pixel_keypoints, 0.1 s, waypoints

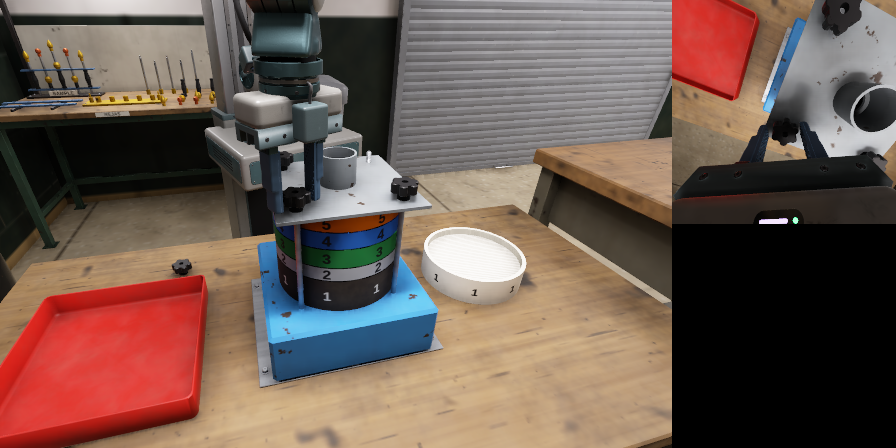R -50 -35 438, -2 87 50, 75 -32 58, 45. Base. Camera 461, 1 -87 -50

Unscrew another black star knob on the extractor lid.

R454301502448458533467453470 B500500500
